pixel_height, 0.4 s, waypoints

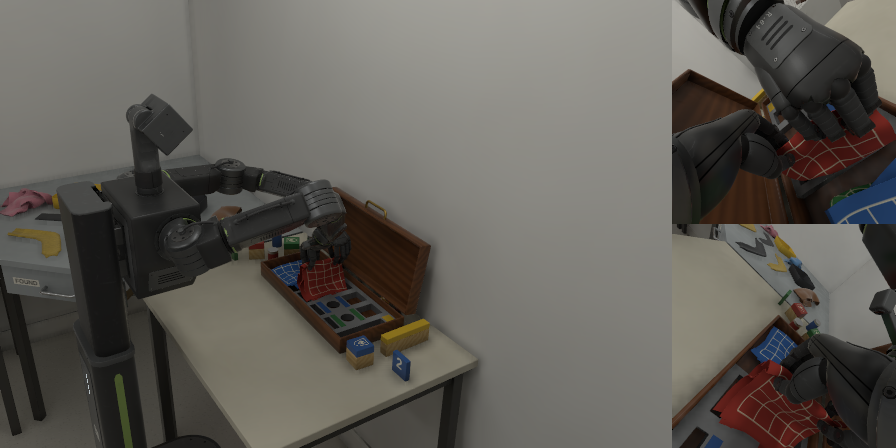R -65 933 1685, 0 100 0, -54 0 84, 2, tips 13 36 102, 17 51 105, 4 50 104, -11 47 103, -24 49 92. L 11 932 1733, 0 100 0, -55 0 84, 0, tips 14 -36 103, 17 -49 105, 3 -49 105, -11 -45 102, -23 -46 92. Base. Camera 1048, 1 42 91, 100 -2 0

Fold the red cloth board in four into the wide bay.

R304267100500500500498t501509496i500492497m500497499r500499500l500500500 L329260100500500500499t501488495i500509497m500503499r500501500l500500500 B500500500
